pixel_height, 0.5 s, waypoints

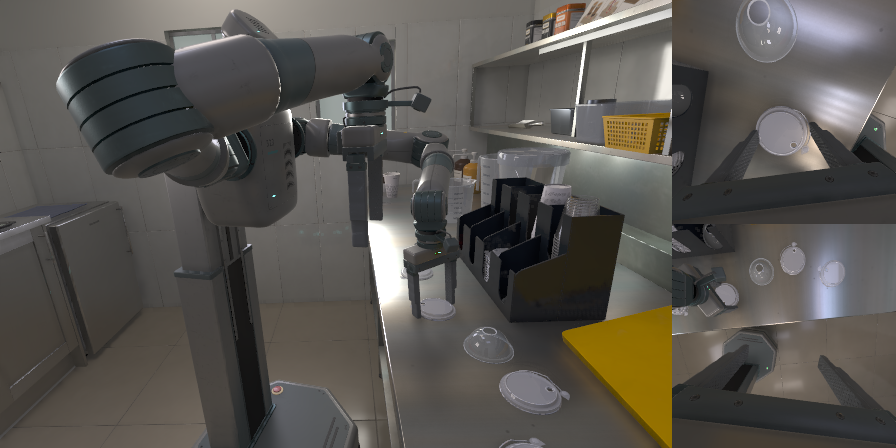R 45 191 593, 0 100 0, -28 0 -96, 128. L 216 476 804, 7 100 4, -91 8 -42, 93. Base. Camera 494, -2 30 95, 100 6 0

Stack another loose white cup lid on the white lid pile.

R368224303500500500500 L441273091501511498498 B500500500
